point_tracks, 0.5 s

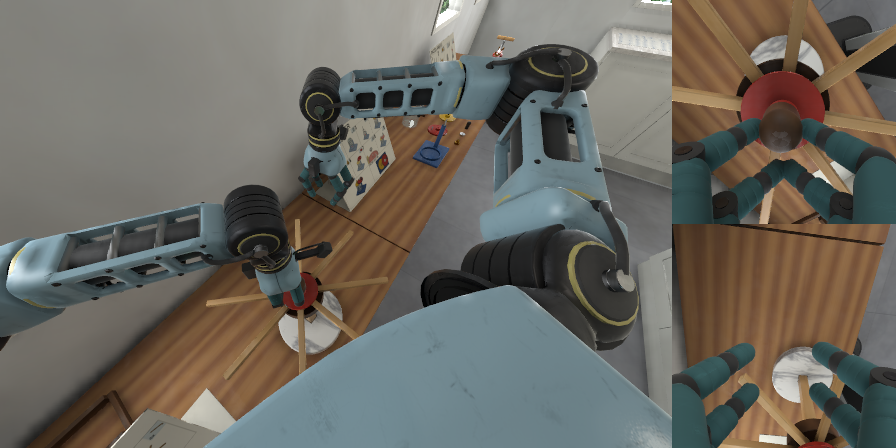R -23 -79 544, 0 58 81, 88 38 -27, 42, tips 18 -29 131, 19 29 131, -19 29 131, -19 -29 131. L -95 125 445, 0 58 82, 28 79 -55, 24, tips 19 18 130, 19 -23 130, -19 -4 130, -19 5 130. Base. Camera 738, 0 -58 -81
0: (323.6, 148.6, 0.447)
1: (314.6, 186.3, 0.553)
2: (337.0, 195.1, 0.536)
3: (0.018, -0.029, 0.131)
4: (0.019, 0.029, 0.131)
5: (-0.019, 0.029, 0.131)
6: (-0.019, -0.029, 0.131)
10: (273.7, 259.3, 0.347)
11: (289.1, 296.9, 0.433)
12: (285.4, 275.8, 0.457)
13: (0.019, 0.018, 0.130)
14: (0.019, -0.023, 0.130)
15: (-0.019, -0.004, 0.130)
16: (-0.019, 0.005, 0.130)
base: (0.000, 0.000, 0.000)

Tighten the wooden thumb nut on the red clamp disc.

0: (323.6, 148.6, 0.447)
1: (314.6, 186.2, 0.553)
2: (337.0, 195.0, 0.536)
3: (0.018, -0.030, 0.131)
4: (0.019, 0.030, 0.131)
6: (-0.019, -0.028, 0.130)
10: (274.1, 256.9, 0.350)
11: (286.7, 291.8, 0.439)
12: (288.0, 277.3, 0.456)
13: (0.018, -0.011, 0.115)
14: (0.020, 0.023, 0.099)
15: (-0.019, 0.034, 0.095)
16: (-0.019, -0.034, 0.095)
